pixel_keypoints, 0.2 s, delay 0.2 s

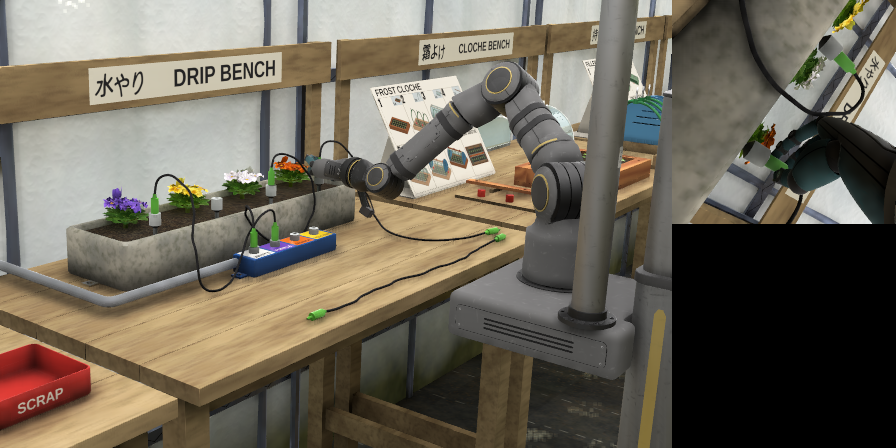R -34 -126 2134, -15 -18 97, -97 -18 -18, 5, tips 5 32 103, 20 50 106, -1 51 106. Base. Camera 580, 3 -96 -26

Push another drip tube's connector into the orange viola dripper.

R490418499488410499479408500t510524489i497484493m505484493 B500500500
